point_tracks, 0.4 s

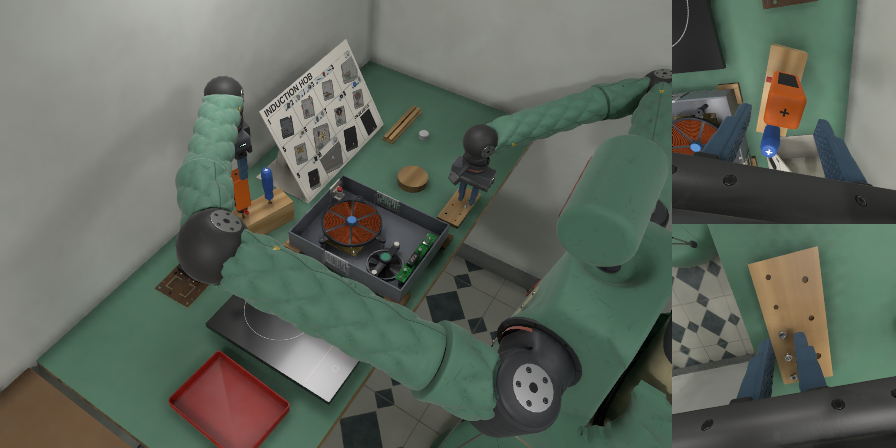R 365 -72 1722, 0 66 75, -83 -42 36, 21. L -245 -141 1506, 0 66 75, -61 -59 52, 64. Base. Camera 1289, 0 -66 -75
0: (473.4, 165.9, 1.631)
1: (472.7, 200.3, 1.714)
2: (459.3, 194.3, 1.729)
10: (228.2, 126.8, 1.416)
11: (225.5, 155.9, 1.528)
12: (243.6, 174.7, 1.484)
base: (0.000, 0.000, 0.000)

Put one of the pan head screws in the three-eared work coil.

0: (472.3, 171.0, 1.643)
1: (471.7, 205.0, 1.725)
2: (458.4, 199.0, 1.740)
10: (228.1, 126.8, 1.416)
11: (225.4, 156.0, 1.528)
12: (243.5, 174.7, 1.484)
